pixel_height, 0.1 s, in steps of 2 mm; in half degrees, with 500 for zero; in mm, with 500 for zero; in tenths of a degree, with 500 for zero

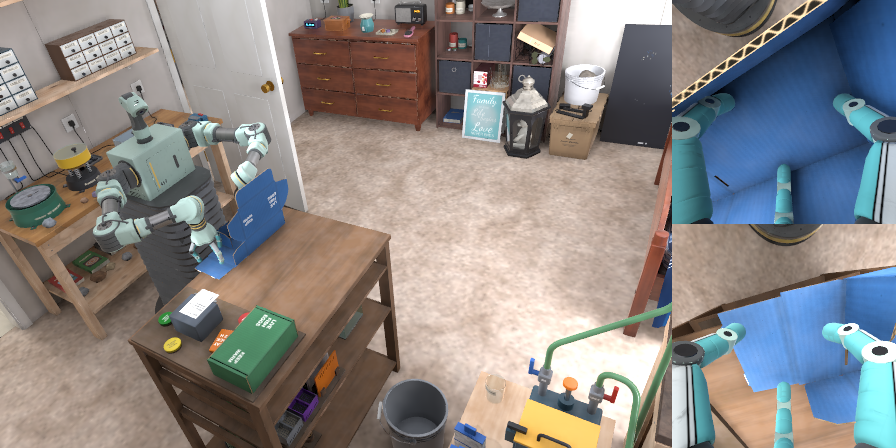R -629 1171 1449, 5 100 8, 97 -7 23, 92, tips 0 -54 147, 47 27 146, -47 27 147. L -488 1197 1630, 0 100 -1, 57 1 82, 115, tips 0 66 146, 57 -32 146, -57 -33 146. Base. Camera 2053, -8 60 80, 99 13 0

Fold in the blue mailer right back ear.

R213254441500500500501t500500500i500499500m500501500 L257228424500500499501t500501500i500500501m501500500 B500500500
